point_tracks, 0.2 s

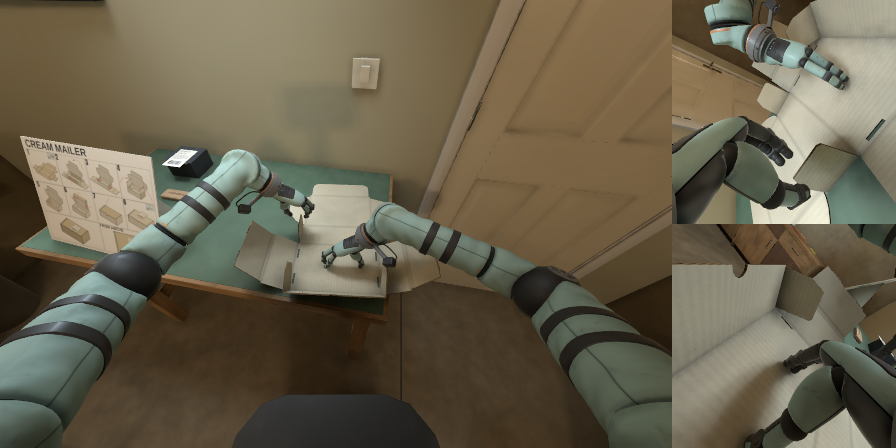R 21 114 624, -2 66 75, -100 -4 1, 81, tips 13 -8 102, 18 88 105, 4 90 105. L -109 -29 647, 2 46 89, -100 -3 4, 33, tips 13 -16 105, 18 -61 106, 3 -62 105. Base. Head 0 40. Camera 554, 0 -67 -74
0: (344.8, 237.7, 0.534)
1: (360.4, 264.7, 0.624)
2: (324.4, 263.1, 0.625)
3: (0.013, -0.008, 0.102)
4: (0.018, 0.088, 0.105)
5: (0.004, 0.090, 0.105)
10: (289.1, 188.1, 0.541)
11: (288.3, 212.6, 0.648)
12: (306.4, 213.2, 0.647)
13: (0.013, -0.016, 0.105)
14: (0.018, -0.061, 0.106)
15: (0.003, -0.062, 0.105)
base: (0.000, 0.000, 0.000)
head: (-0.001, 0.700)

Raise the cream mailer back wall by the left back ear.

0: (344.5, 240.5, 0.542)
1: (360.4, 267.0, 0.631)
2: (324.8, 265.5, 0.632)
3: (0.017, -0.006, 0.103)
4: (0.018, 0.089, 0.105)
5: (0.003, 0.089, 0.106)
10: (290.9, 195.9, 0.560)
11: (291.2, 218.2, 0.668)
12: (305.8, 218.8, 0.666)
13: (0.013, -0.022, 0.103)
14: (0.018, -0.052, 0.104)
15: (0.003, -0.056, 0.104)
